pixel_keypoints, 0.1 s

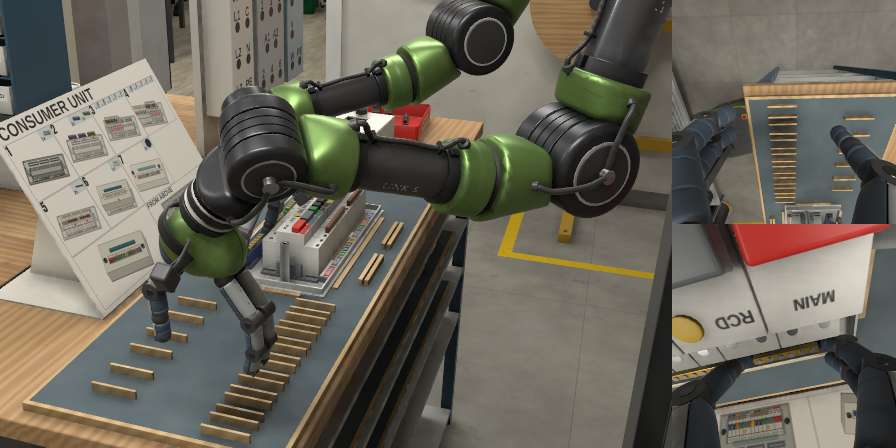R -131 29 1346, -21 87 45, -44 33 -84, 68, tips 0 -40 146, 12 41 148, -12 50 147. L -131 122 885, -1 90 43, -91 -19 38, 96, tips 0 57 145, 12 -56 147, -12 -56 147. Base. Camera 1509, 1 -91 -41

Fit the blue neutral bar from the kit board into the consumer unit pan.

R430425500428516496404539505t500499500i500490499m500500500 L366519500327656499419695501t500500500i500500500m500500500 B500500500
